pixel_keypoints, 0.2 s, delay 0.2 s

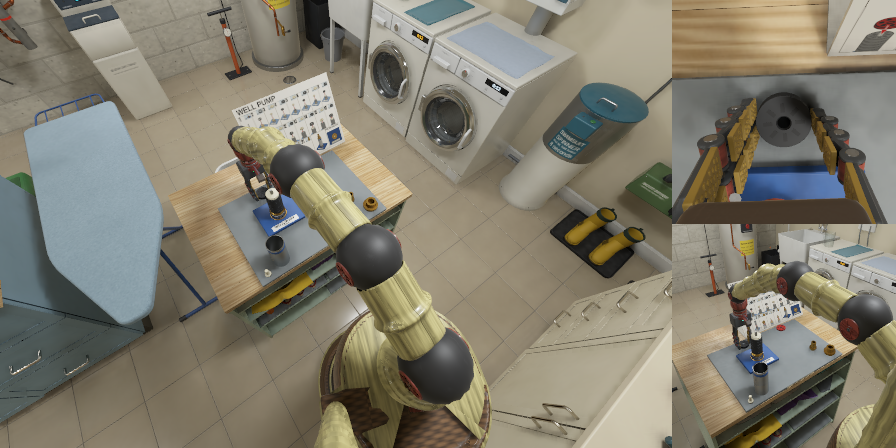R -302 -135 1106, -1 49 87, 82 -50 29, 52. Camera 1732, 1 -49 -87

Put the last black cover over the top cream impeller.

R418420498418453500432443497
